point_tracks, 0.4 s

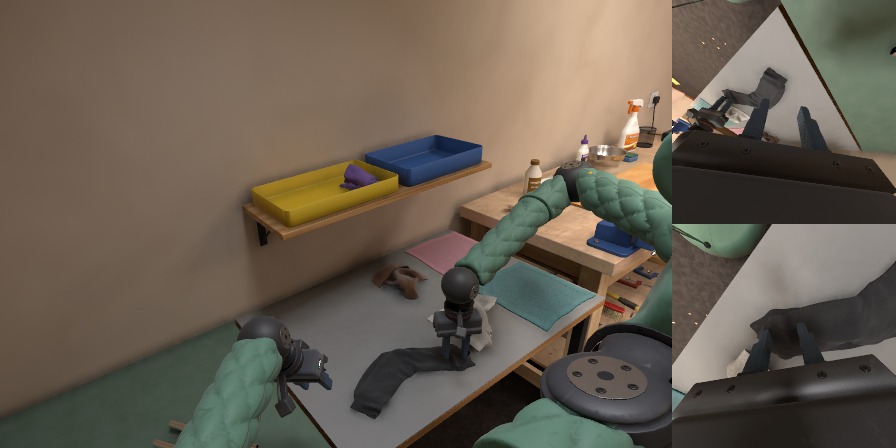R 310 334 1143, 6 90 43, -100 8 -2, 36. L -40 318 879, 38 58 71, -91 13 38, 40. Camera 856, -6 -90 -43
0: (456.9, 313.9, 1.091)
1: (464.9, 350.3, 1.144)
2: (443.5, 352.2, 1.143)
10: (287.4, 360.5, 0.793)
11: (301.7, 382.0, 0.891)
12: (328.7, 382.2, 0.868)

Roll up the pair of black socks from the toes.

0: (463.4, 291.7, 1.100)
1: (470.8, 328.2, 1.155)
2: (450.2, 331.3, 1.149)
10: (332.2, 341.4, 0.857)
11: (334.4, 370.4, 0.945)
12: (361.6, 370.1, 0.928)
